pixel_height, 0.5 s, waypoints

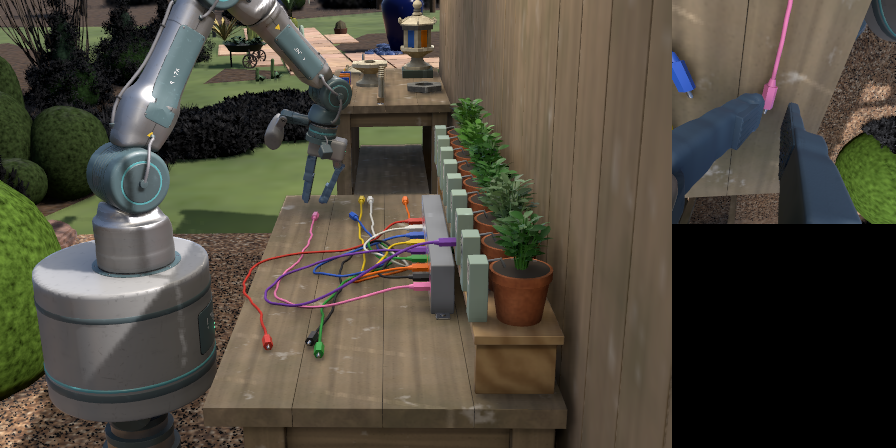R -76 557 1890, -22 98 2, -97 -22 10, 22. Base. Camera 610, -1 31 95, 100 3 0

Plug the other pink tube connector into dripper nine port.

R309216010500500500500 B500500500
